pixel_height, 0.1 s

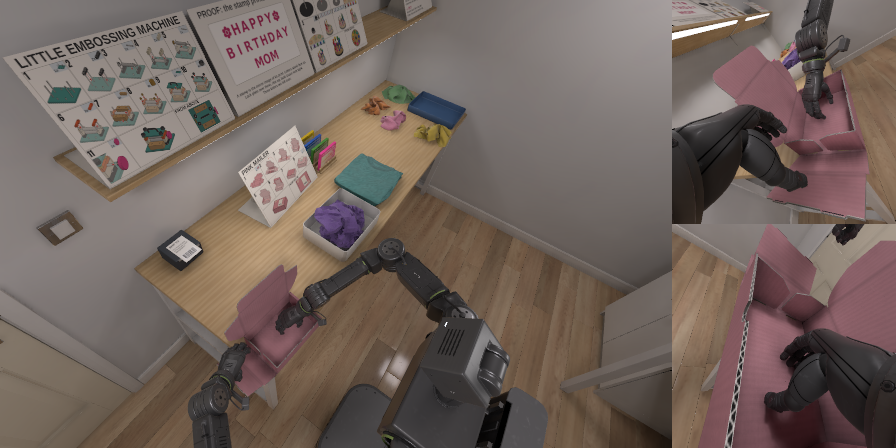R -33 1155 432, -1 100 0, -92 -1 -39, 47, tips 12 9 104, 17 70 105, 3 68 105, -10 69 102, -23 71 92. L -158 1021 269, 10 97 21, -12 22 -97, 62, tips 13 -3 105, 18 -76 105, 3 -79 105, -11 -81 102, -24 -81 89. Base. Camera 1169, 9 77 63, 99 -12 0

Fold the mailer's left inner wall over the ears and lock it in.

R290329003500500499498t501503500i501500500m500501501r500500500 L227383134506509504489t500496499i500507500m500508500r500510500l500508502 B500500500
